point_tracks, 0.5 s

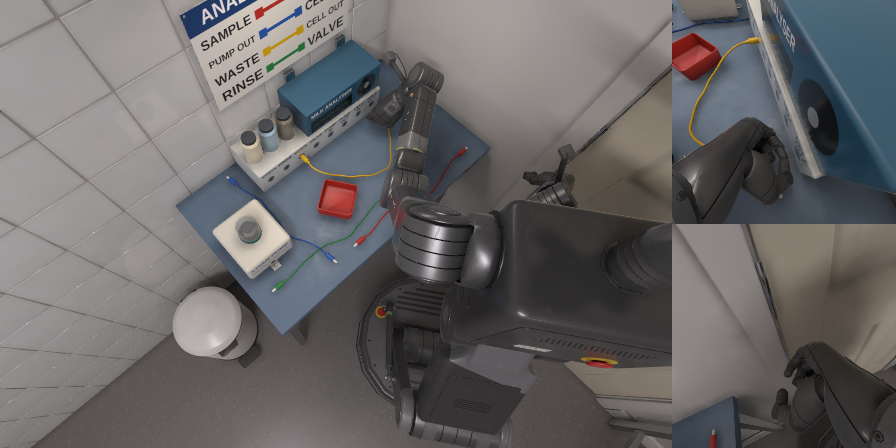R 503 -126 951, -19 -37 91, 98 -1 20, 9, tips 17 30 106, 18 64 107, 6 44 74, -10 40 66, -22 39 60. L 124 -349 1145, -9 -28 95, 68 -72 -15, 0, tips 18 -40 106, 19 -51 108, 7 -43 72, -10 -40 64, -22 -39 58. Base. Camera 958, 1 -38 -93
0: (571.3, 186.3, 0.841)
1: (530.1, 172.9, 0.948)
2: (540.1, 173.1, 0.953)
3: (0.017, 0.030, 0.106)
4: (0.018, 0.064, 0.107)
5: (0.006, 0.044, 0.074)
6: (-0.010, 0.040, 0.066)
7: (-0.022, 0.039, 0.060)
10: (384.5, 107.3, 1.030)
11: (378.4, 105.1, 1.143)
12: (373.8, 110.2, 1.146)
13: (0.018, -0.040, 0.106)
14: (0.019, -0.051, 0.108)
15: (0.007, -0.043, 0.072)
16: (-0.010, -0.040, 0.064)
17: (-0.022, -0.039, 0.058)
base: (0.000, 0.000, 0.000)

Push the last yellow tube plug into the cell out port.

0: (571.3, 186.4, 0.841)
1: (530.0, 172.9, 0.948)
2: (540.2, 173.1, 0.954)
5: (0.006, 0.044, 0.075)
6: (-0.010, 0.040, 0.065)
7: (-0.021, 0.039, 0.060)
10: (387.3, 107.0, 1.017)
11: (385.1, 107.0, 1.133)
12: (377.1, 112.6, 1.136)
13: (0.018, -0.030, 0.107)
14: (0.017, -0.064, 0.108)
15: (0.007, -0.043, 0.073)
16: (-0.010, -0.040, 0.065)
17: (-0.022, -0.039, 0.059)
